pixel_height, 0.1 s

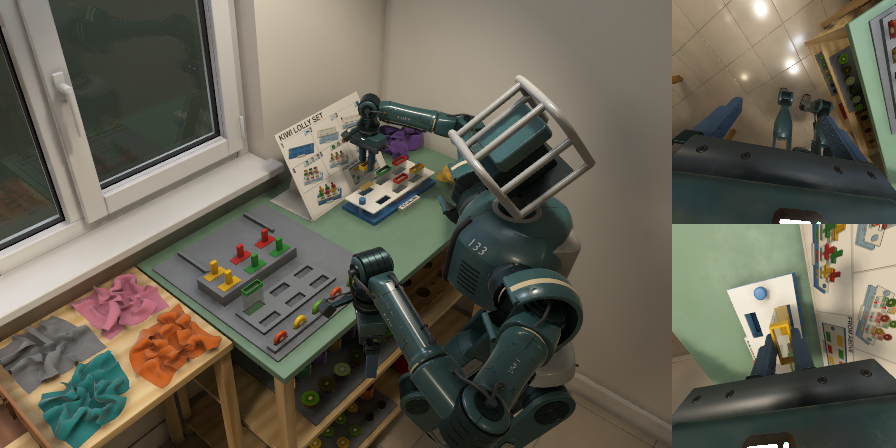R 104 984 1622, 0 100 -1, -74 1 67, 21. L 66 886 778, 0 100 0, -7 0 100, 110. Base. Camera 1136, 0 60 80, 100 0 0

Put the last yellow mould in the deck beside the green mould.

R366168138501500500479 L366347249 B500500500
